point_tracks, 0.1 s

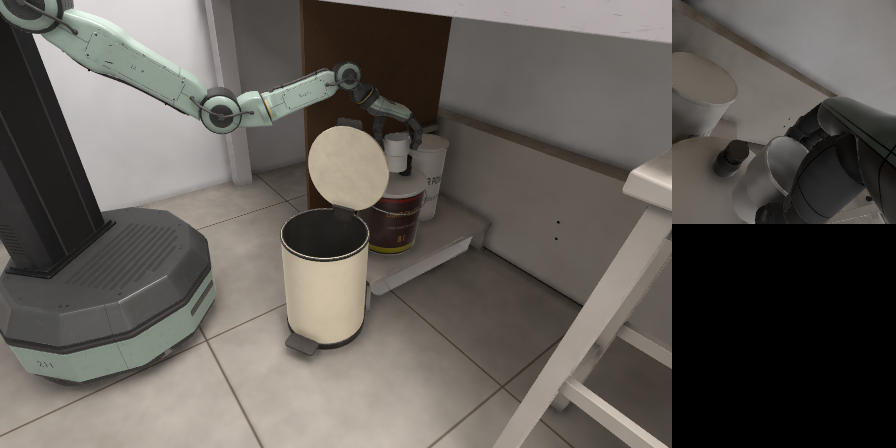R 183 -241 1181, 17 82 55, 98 -19 -2, 77, tips 20 11 149, 27 113 152, 5 100 150, -16 104 146. Camera 959, 1 -83 -55
0: (392.1, 104.4, 1.115)
1: (379.8, 146.5, 1.181)
2: (411.2, 140.5, 1.180)
3: (0.020, 0.011, 0.149)
4: (0.027, 0.113, 0.152)
5: (0.005, 0.100, 0.150)
6: (-0.016, 0.104, 0.146)

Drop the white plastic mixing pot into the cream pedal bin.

0: (394.9, 103.6, 1.097)
1: (384.7, 146.1, 1.162)
2: (411.7, 140.8, 1.162)
3: (0.020, 0.019, 0.149)
5: (0.005, 0.092, 0.149)
6: (-0.016, 0.105, 0.146)
